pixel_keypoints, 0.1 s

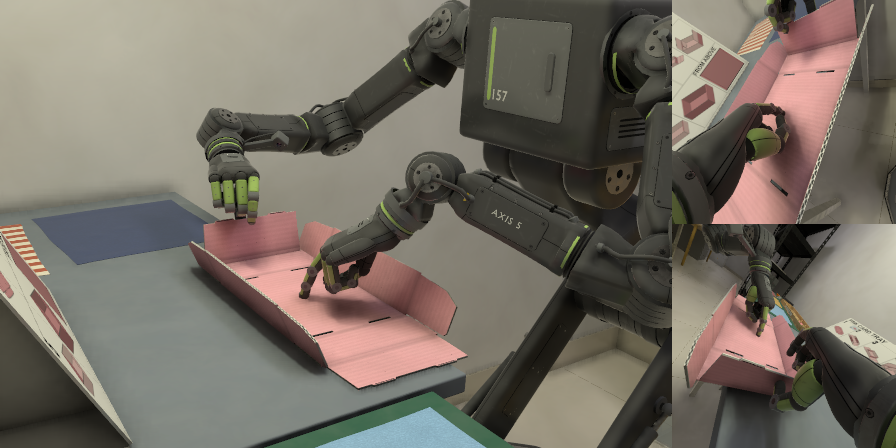R -137 9 1197, 11 98 -17, 27 -19 -94, 27, tips 16 18 107, 16 76 108, 6 44 75, -10 40 66, -21 39 59. L 15 109 1066, -6 95 32, 99 11 -13, 0, tips 33 -78 94, 29 -110 121, 5 -40 64, -10 -37 58, -22 -38 55. Base. Camera 438, 3 -95 -31

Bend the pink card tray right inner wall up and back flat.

R408398492413514490418506494t501501500i500500500m500500500r500500500l500500499 L515500502518623501504620502t500499501i500504501m500500500r500500500l501500500 B500500500
